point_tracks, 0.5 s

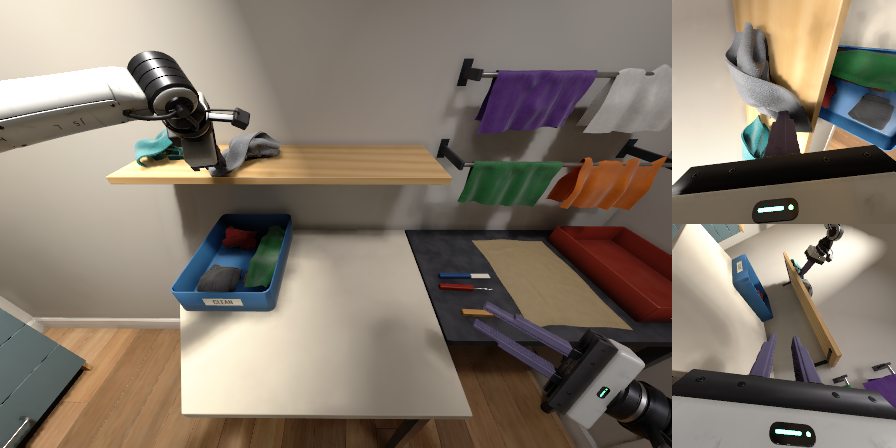R 278 174 415, -74 -42 53, 34 -91 -24, 29. L -286 -152 551, -22 12 97, 21 97 -8, 0. Base. Head 0 38. Camera 576, 0 -79 -61
0: (568.9, 365.7, 0.351)
1: (478.6, 327.3, 0.421)
2: (491.9, 305.9, 0.409)
10: (201.4, 137.2, 0.435)
11: (219.5, 165.2, 0.550)
12: (218.1, 157.4, 0.552)
base: (0.000, 0.000, 0.000)
head: (-0.002, 0.659)

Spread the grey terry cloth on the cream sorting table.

0: (568.7, 365.7, 0.351)
1: (478.5, 327.2, 0.421)
2: (491.7, 305.9, 0.409)
10: (197.0, 143.2, 0.419)
11: (216.9, 171.2, 0.534)
12: (215.5, 163.2, 0.536)
